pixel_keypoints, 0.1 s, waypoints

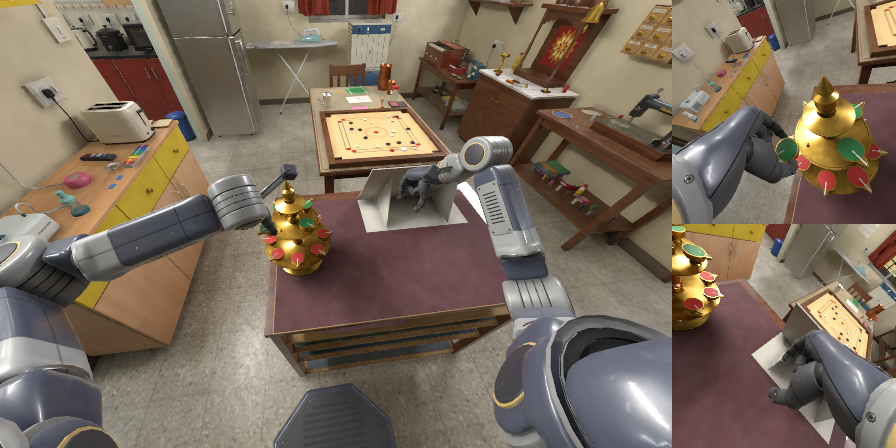R 214 -66 653, -8 70 71, -47 -66 59, 31, tips 15 15 124, 15 78 125, 6 43 74, -10 40 66, -21 39 60. L -172 4 563, 19 51 84, 69 54 -48, 22, tips 15 -21 124, 15 -70 126, 7 -45 63, -10 -42 56, -22 -42 51. Base. Head -8 48. Camera 1508, 0 -67 -74

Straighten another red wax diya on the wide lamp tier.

R586411499576472503567458495t500500500i500499500m500500500r500500500l499500500 L418449554443496553437488538t501486497i502514497m500501500r500500500l501501501 B500499500 E501500
